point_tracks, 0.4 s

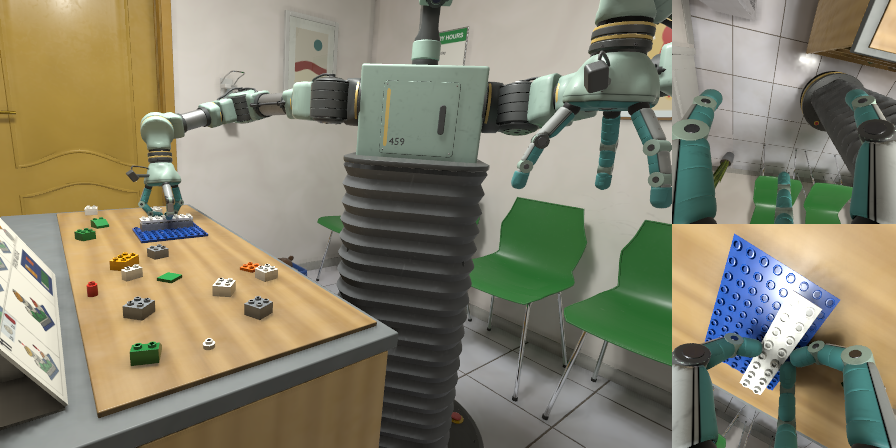R -457 -14 1062, 7 99 8, -56 -3 83, 23, tips 0 -34 135, 14 8 130, -4 7 131. L 316 -50 488, -5 97 24, -97 -10 20, 142, tips 0 82 147, 71 -41 147, -71 -41 147. Base. Camera 298, 6 -97 -23
0: (160.9, 173.0, 1.053)
1: (167.3, 217.8, 1.044)
2: (164.0, 217.6, 1.080)
3: (0.000, -0.034, 0.135)
4: (0.014, 0.008, 0.130)
5: (-0.004, 0.007, 0.131)
10: (611.3, 80.9, 0.459)
11: (520.0, 177.8, 0.504)
12: (664.7, 188.7, 0.471)
13: (0.000, 0.082, 0.147)
14: (0.071, -0.041, 0.147)
15: (-0.071, -0.041, 0.147)
base: (0.000, 0.000, 0.000)

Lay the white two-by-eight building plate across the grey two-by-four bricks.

0: (160.8, 170.3, 1.051)
1: (168.2, 215.2, 1.032)
2: (163.1, 214.8, 1.089)
3: (0.000, -0.031, 0.133)
4: (0.028, 0.016, 0.132)
5: (-0.028, 0.017, 0.133)
10: (610.8, 80.7, 0.459)
11: (519.5, 177.6, 0.504)
12: (664.1, 188.6, 0.471)
